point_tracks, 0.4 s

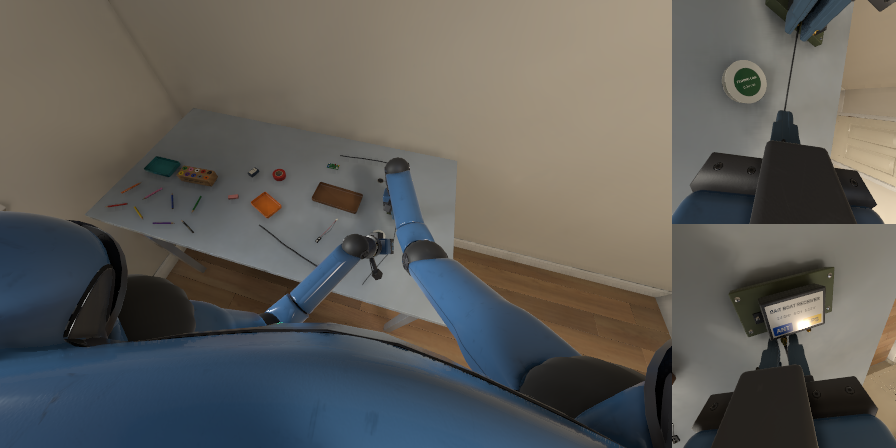R 241 -33 892, 21 63 75, 93 11 -36, 16. L 193 81 818, 62 7 78, 78 -8 -61, 0. Base. Camera 1590, 0 -51 -86
0: (396.3, 192.2, 0.802)
1: (392.0, 214.0, 0.899)
2: (401.3, 214.9, 0.886)
10: (372.4, 245.8, 0.724)
11: (391.5, 245.4, 0.812)
12: (386.3, 245.5, 0.824)
base: (0.000, 0.000, 0.000)

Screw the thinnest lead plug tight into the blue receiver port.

0: (392.2, 191.7, 0.807)
1: (393.7, 214.1, 0.896)
2: (399.7, 214.2, 0.886)
10: (372.7, 245.9, 0.724)
11: (391.7, 245.6, 0.811)
12: (386.5, 245.7, 0.824)
